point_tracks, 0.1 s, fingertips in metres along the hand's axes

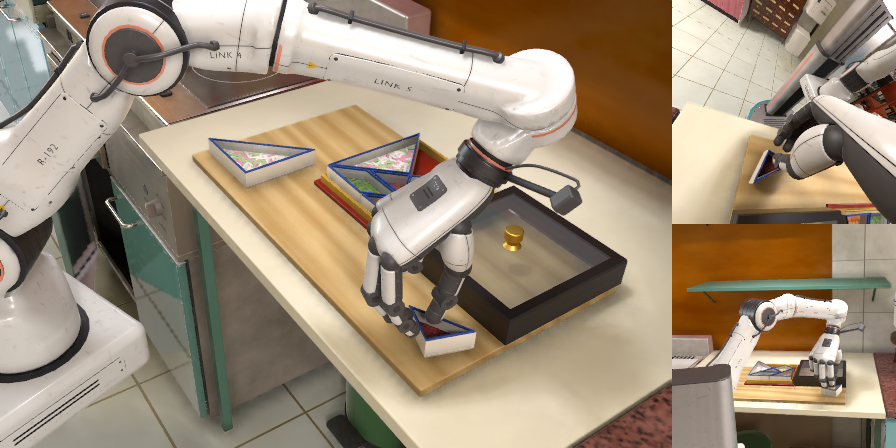R 104 110 921, 6 79 60, -97 20 -16, 12, tips 21 50 177, 34 83 178, 9 83 178, -14 57 94, -30 56 85. Base. Camera 709, 1 -81 -59
0: (420.3, 235.8, 0.849)
1: (432.2, 310.1, 0.924)
2: (407.7, 315.8, 0.918)
3 thumb: (0.021, 0.050, 0.177)
4 index: (0.034, 0.083, 0.178)
5 middle: (0.009, 0.083, 0.178)
6 ring: (-0.014, 0.057, 0.094)
7 little: (-0.030, 0.056, 0.085)
base: (0.000, 0.000, 0.000)

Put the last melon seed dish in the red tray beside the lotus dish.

0: (421.6, 237.8, 0.851)
1: (432.8, 311.6, 0.926)
2: (408.3, 317.3, 0.921)
6 ring: (-0.014, 0.057, 0.093)
